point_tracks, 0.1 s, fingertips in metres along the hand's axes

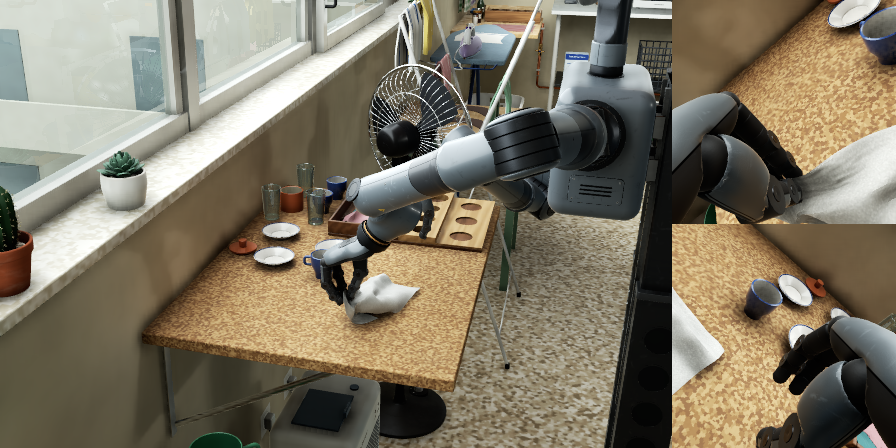R 160 16 1770, 0 93 37, -98 -8 20, 41, tips 17 18 123, 26 76 125, 6 76 125, -15 76 121. L 17 131 1562, 1 91 42, 94 13 -30, 0, tips 17 -37 123, 24 -51 125, 6 -52 125, -13 -47 121. Base. Camera 794, 0 -92 -39
0: (410.5, 178.1, 1.726)
1: (422.6, 231.5, 1.764)
2: (394.5, 229.3, 1.776)
3 thumb: (0.017, 0.018, 0.123)
4 index: (0.026, 0.076, 0.125)
5 middle: (0.006, 0.076, 0.125)
6 ring: (-0.015, 0.076, 0.121)
10: (343.8, 234.9, 1.512)
11: (348.9, 292.0, 1.559)
12: (339.1, 290.4, 1.565)
13 thumb: (0.017, -0.037, 0.123)
14 index: (0.024, -0.051, 0.125)
15 middle: (0.006, -0.052, 0.125)
16 ring: (-0.013, -0.047, 0.121)
base: (0.000, 0.000, 0.000)

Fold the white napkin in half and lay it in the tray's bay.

0: (408.3, 179.1, 1.720)
1: (418.5, 232.5, 1.759)
2: (394.4, 230.6, 1.769)
3 thumb: (0.017, 0.023, 0.123)
4 index: (0.026, 0.071, 0.125)
5 middle: (0.006, 0.071, 0.125)
6 ring: (-0.015, 0.071, 0.121)
10: (343.7, 234.8, 1.512)
11: (348.9, 291.9, 1.559)
12: (339.1, 290.3, 1.565)
13 thumb: (0.021, -0.069, 0.108)
14 index: (0.022, -0.031, 0.115)
15 middle: (0.006, -0.041, 0.119)
16 ring: (-0.012, -0.047, 0.121)
